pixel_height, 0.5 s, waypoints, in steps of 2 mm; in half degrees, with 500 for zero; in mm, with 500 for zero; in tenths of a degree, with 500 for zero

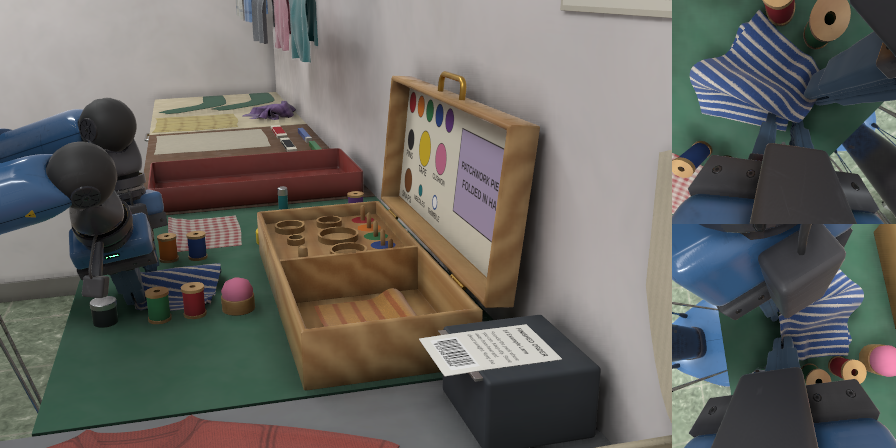R -285 390 934, 2 85 52, 97 -14 19, 2. L -292 402 999, 11 99 -8, -83 5 -56, 23. Base. Camera 1177, -1 31 95, 100 3 0

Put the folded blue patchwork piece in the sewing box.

R133290393500500500498 L145280386500500499484 B500500500
